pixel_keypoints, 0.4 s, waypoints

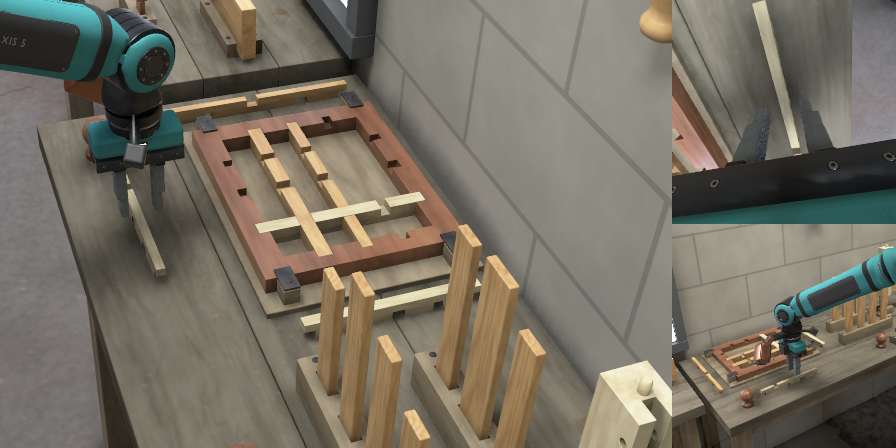R -254 -28 1454, -5 78 62, -93 19 -32, 33. Camera 1662, 5 -78 -63

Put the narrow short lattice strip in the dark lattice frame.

R302390517326495517287508517
